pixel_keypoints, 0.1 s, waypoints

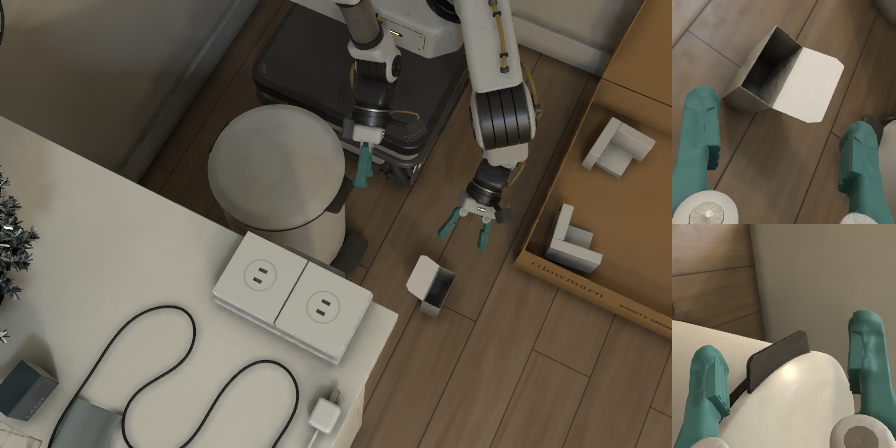R 48 -86 1265, -12 95 29, -16 27 -95, 72. L 254 28 1448, -33 86 38, -94 -27 -20, 72. Camera 1546, -2 -35 -93

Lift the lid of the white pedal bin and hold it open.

R535329507529422507523439508 L648443507
